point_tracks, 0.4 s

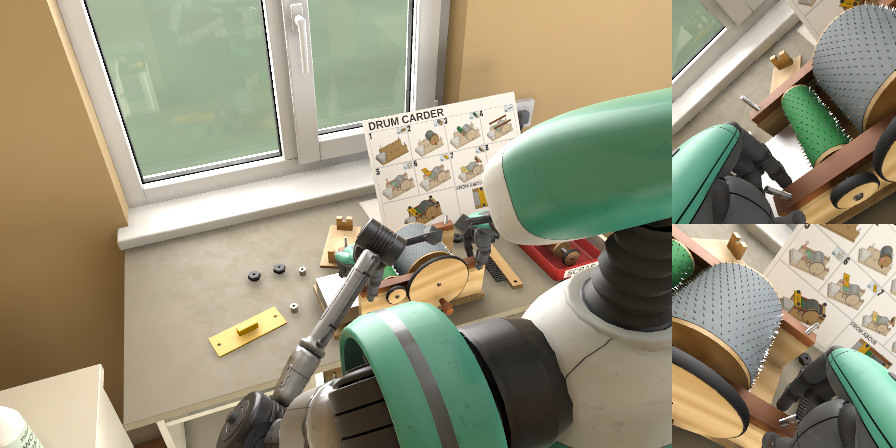R 284 70 1057, 6 80 59, -27 -56 79, 11, tips 15 29 125, 15 66 125, 7 45 63, -10 43 56, -22 42 51. L 61 125 1008, 4 81 59, 30 55 -78, 12, tips 15 -27 124, 15 -64 126, 7 -45 63, -10 -43 57, -22 -41 52. Base. Camera 1655, -5 -80 -59
0: (480.0, 208.9, 0.987)
1: (477.7, 261.7, 1.045)
2: (470.3, 252.4, 1.070)
3: (0.015, 0.029, 0.125)
4: (0.015, 0.066, 0.125)
5: (0.007, 0.045, 0.063)
6: (-0.010, 0.043, 0.056)
7: (-0.022, 0.042, 0.051)
10: (366.0, 238.6, 0.938)
11: (369.1, 292.7, 0.995)
12: (363.4, 281.9, 1.021)
13: (0.015, -0.027, 0.124)
14: (0.015, -0.064, 0.126)
15: (0.007, -0.045, 0.063)
16: (-0.010, -0.043, 0.057)
17: (-0.022, -0.041, 0.052)
base: (0.000, 0.000, 0.000)

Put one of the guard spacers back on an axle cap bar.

0: (480.0, 208.9, 0.987)
1: (478.4, 262.6, 1.043)
2: (469.7, 251.6, 1.072)
3: (0.016, 0.025, 0.124)
4: (0.015, 0.069, 0.125)
5: (0.006, 0.043, 0.073)
6: (-0.010, 0.041, 0.062)
7: (-0.022, 0.040, 0.057)
10: (365.9, 235.1, 0.933)
11: (369.5, 290.6, 0.989)
12: (362.8, 278.1, 1.018)
13: (0.015, -0.024, 0.124)
14: (0.015, -0.070, 0.126)
15: (0.007, -0.045, 0.071)
16: (-0.010, -0.041, 0.063)
17: (-0.022, -0.040, 0.057)
